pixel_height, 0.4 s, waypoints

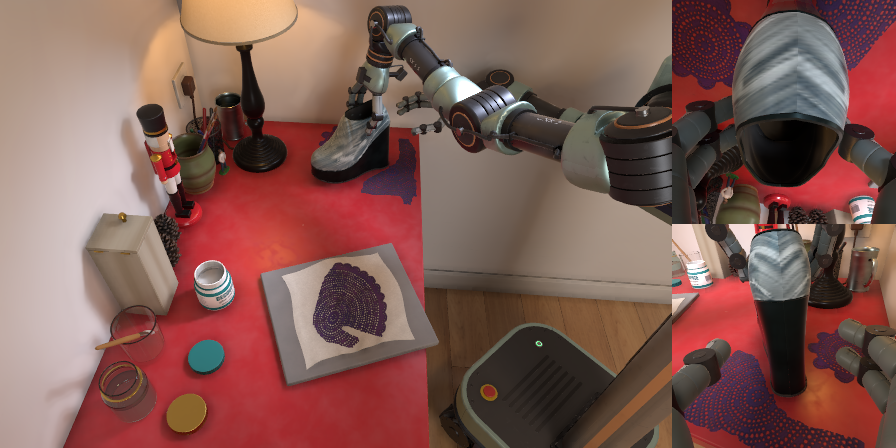R 180 763 1036, -94 19 -27, -27 1 96, 80, tips 0 -49 145, 12 48 147, -12 48 147. L 59 736 998, -21 97 -8, 37 0 -93, 62, tips 0 41 145, 12 -38 147, -12 -38 147. Camera 889, 0 74 67, 100 0 0

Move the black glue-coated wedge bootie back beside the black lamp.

R409118126500500500501t500499500i500501500m500500500 L360110182499510500485t500470492i500527494m500525494
